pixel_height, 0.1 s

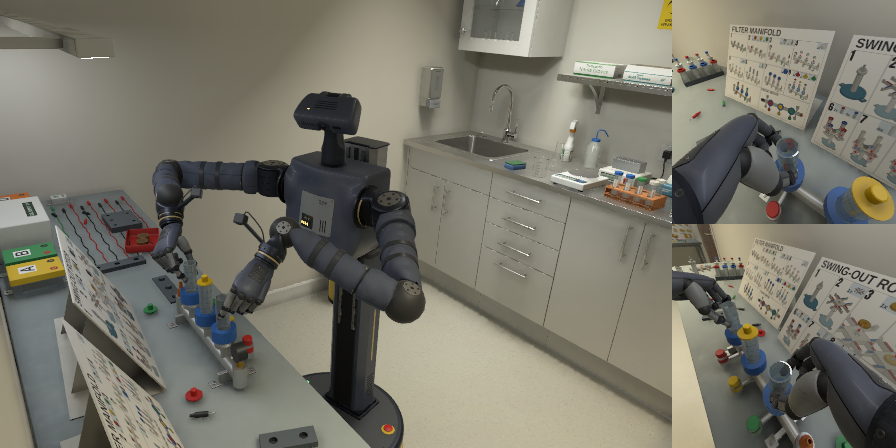R -348 633 1189, 51 84 -18, -33 0 -94, 16, tips 15 26 124, 15 67 125, 7 45 62, -10 42 56, -22 42 51. L -225 633 1023, -54 84 5, 9 0 100, 15, tips 15 -26 124, 15 -67 125, 7 -45 63, -10 -43 56, -22 -42 51. Base. Camera 793, 1 38 93, 100 -4 0

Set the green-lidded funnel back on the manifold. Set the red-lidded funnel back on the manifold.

R188276152500500500485t500509498i501492498m500500500r500500500l501500500 L223312152500500500485t501491498i501509498m500501501r500500500l500500500 B500500500
